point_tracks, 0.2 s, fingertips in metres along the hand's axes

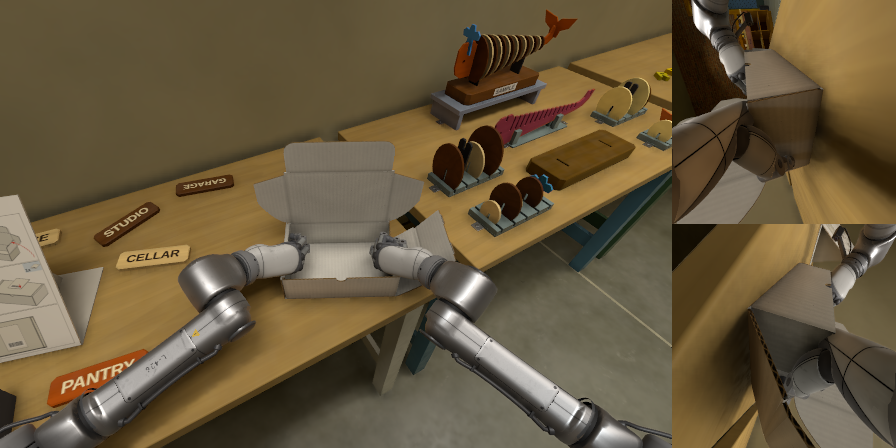R 120 41 764, 2 -42 91, -100 -3 1, 0, tips 18 42 123, 20 56 123, 7 48 68, -11 46 61. L -109 55 759, -2 -28 96, -100 2 -1, 5, tips 17 -40 133, 25 -61 134, 6 -61 133, -11 -61 131. Base. Head 0 47. Camera 637, 0 -68 -73
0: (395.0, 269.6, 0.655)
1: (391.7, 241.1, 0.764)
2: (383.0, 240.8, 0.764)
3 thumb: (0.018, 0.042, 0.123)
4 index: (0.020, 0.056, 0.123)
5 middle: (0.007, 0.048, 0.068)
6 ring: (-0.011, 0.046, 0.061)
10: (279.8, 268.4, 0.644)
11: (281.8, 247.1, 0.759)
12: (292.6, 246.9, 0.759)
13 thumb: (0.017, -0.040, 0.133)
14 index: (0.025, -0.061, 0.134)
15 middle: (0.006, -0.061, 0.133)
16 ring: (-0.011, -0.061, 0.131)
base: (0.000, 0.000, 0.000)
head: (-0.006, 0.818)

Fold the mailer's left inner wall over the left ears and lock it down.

0: (395.1, 272.0, 0.660)
1: (391.3, 242.2, 0.767)
2: (382.7, 242.0, 0.767)
3 thumb: (0.022, 0.071, 0.106)
4 index: (0.025, 0.033, 0.106)
10: (280.5, 275.9, 0.655)
11: (283.1, 249.9, 0.767)
12: (291.7, 249.8, 0.768)
13 thumb: (0.019, -0.058, 0.127)
14 index: (0.023, -0.055, 0.132)
15 middle: (0.006, -0.058, 0.132)
16 ring: (-0.011, -0.059, 0.130)
head: (-0.003, 0.819)
